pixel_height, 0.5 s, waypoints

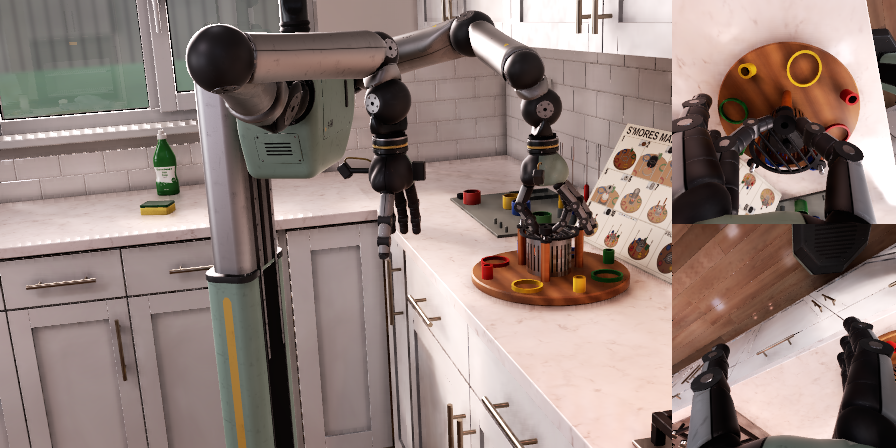R 75 381 1329, 0 100 0, 30 0 95, 126, tips 0 -75 145, 23 74 147, 0 74 147, -23 74 147. L 387 436 1530, 3 100 -2, -91 4 42, 22, tips 0 21 145, 23 -85 142, 0 -18 146, -23 -84 142. Base. Camera 573, -2 26 97, 100 7 0

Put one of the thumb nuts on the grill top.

R394236192500500500500t500500500i500500500m500500500r500500500 L545228130501531499484t500495499i500500500m500506498r500500500 B500500500
